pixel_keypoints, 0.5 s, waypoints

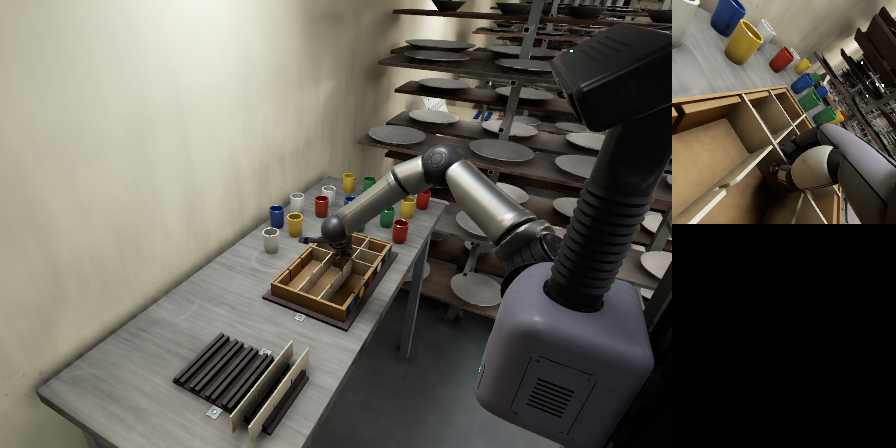R 9 100 1134, -2 82 58, 27 -55 79, 0, tips 13 37 103, 18 49 105, 4 47 103, -10 45 101. Base. Camera 696, 4 -86 -50

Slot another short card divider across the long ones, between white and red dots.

R503496496501551493504542499t500495500i500505500m500505500r500505500 B500500500
